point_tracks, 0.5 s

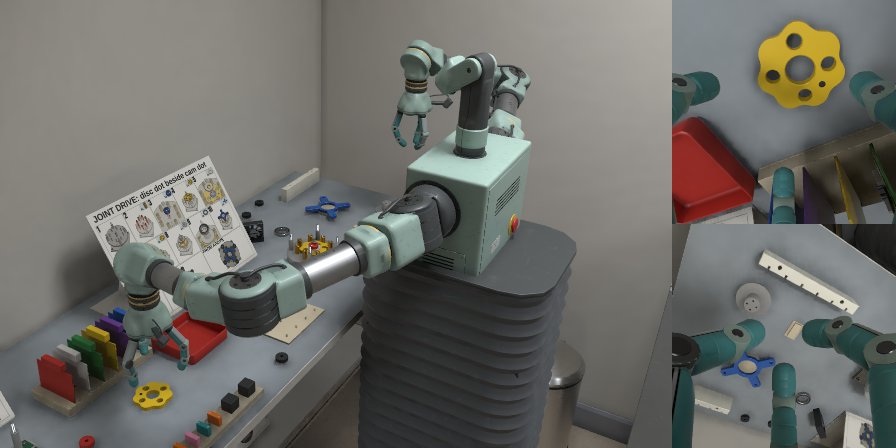R 214 -229 2007, -1 88 47, -52 40 -76, 30, tips 0 -23 147, 20 11 146, -20 12 146. L -370 284 1456, -1 88 47, -47 41 -78, 96, tips 0 56 147, 48 -28 147, -48 -28 147. Base. Camera 1004, 1 -88 -47
0: (414.2, 99.7, 1.950)
1: (415.4, 138.3, 2.026)
2: (407.5, 143.9, 1.988)
3: (0.000, -0.023, 0.147)
4: (0.020, 0.011, 0.146)
5: (-0.020, 0.012, 0.146)
10: (145.5, 314.1, 1.400)
11: (132.5, 379.5, 1.410)
12: (170.8, 347.5, 1.501)
13: (0.000, 0.056, 0.147)
14: (0.048, -0.028, 0.147)
15: (-0.048, -0.028, 0.147)
base: (0.000, 0.000, 0.000)

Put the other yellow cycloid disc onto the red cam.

0: (414.2, 99.7, 1.950)
1: (415.3, 138.3, 2.026)
2: (407.5, 143.9, 1.988)
3: (0.000, -0.023, 0.146)
10: (150.9, 326.4, 1.416)
11: (127.9, 377.4, 1.462)
12: (185.9, 371.1, 1.482)
13: (0.000, 0.057, 0.147)
